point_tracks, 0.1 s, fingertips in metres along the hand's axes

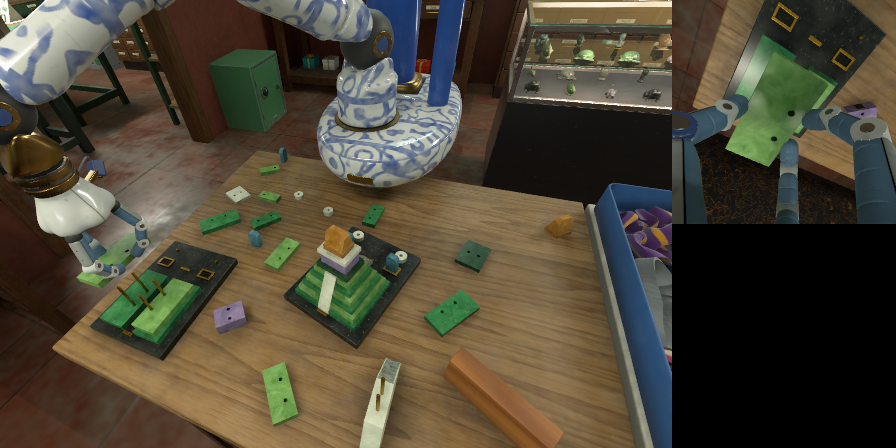R -355 55 521, 8 71 70, 94 19 -30, 45, tips 0 -44 147, 19 16 144, -17 16 144. Base. Camera 1318, -7 -72 -69
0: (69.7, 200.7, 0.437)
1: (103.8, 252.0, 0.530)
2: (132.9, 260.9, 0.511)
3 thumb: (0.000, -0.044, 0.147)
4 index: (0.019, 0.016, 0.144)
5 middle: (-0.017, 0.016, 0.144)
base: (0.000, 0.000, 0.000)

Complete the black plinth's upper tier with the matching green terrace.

0: (71.6, 218.5, 0.456)
1: (106.3, 266.2, 0.547)
2: (127.8, 273.5, 0.532)
3 thumb: (0.000, -0.027, 0.143)
4 index: (0.014, 0.008, 0.141)
5 middle: (-0.012, 0.006, 0.140)
